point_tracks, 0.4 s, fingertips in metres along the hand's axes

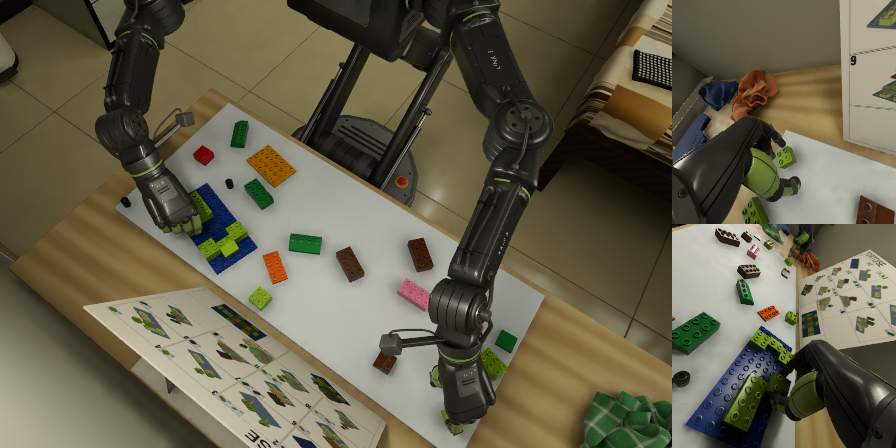R -286 -1 926, -3 46 89, 62 70 -35, 16, tips 15 24 124, 15 65 126, 7 45 63, -10 43 56, -22 42 51. L 175 293 770, -4 45 89, -29 -86 42, 33, tips 15 -14 124, 15 -79 125, 7 -44 74, -10 -40 66, -21 -39 60. Base. Camera 877, 3 -46 -89
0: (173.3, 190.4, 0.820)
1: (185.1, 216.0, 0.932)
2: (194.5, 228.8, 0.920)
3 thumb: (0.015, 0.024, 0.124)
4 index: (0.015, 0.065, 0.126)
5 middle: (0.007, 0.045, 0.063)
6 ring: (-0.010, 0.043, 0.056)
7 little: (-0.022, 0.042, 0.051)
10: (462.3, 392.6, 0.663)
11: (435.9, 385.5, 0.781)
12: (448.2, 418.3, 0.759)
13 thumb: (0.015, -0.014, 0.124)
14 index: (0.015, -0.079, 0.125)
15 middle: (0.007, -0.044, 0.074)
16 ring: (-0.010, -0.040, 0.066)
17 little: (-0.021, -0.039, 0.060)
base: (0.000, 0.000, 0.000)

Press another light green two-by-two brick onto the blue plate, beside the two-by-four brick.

0: (173.2, 190.5, 0.820)
1: (187.1, 218.8, 0.930)
2: (192.5, 226.2, 0.922)
3 thumb: (0.016, 0.039, 0.121)
4 index: (0.017, 0.050, 0.121)
5 middle: (0.007, 0.045, 0.062)
6 ring: (-0.010, 0.043, 0.055)
7 little: (-0.021, 0.041, 0.051)
10: (481.4, 406.3, 0.660)
11: (452.7, 397.7, 0.778)
12: (465.0, 431.4, 0.755)
15 middle: (0.006, -0.044, 0.073)
16 ring: (-0.010, -0.040, 0.065)
17 little: (-0.021, -0.040, 0.060)
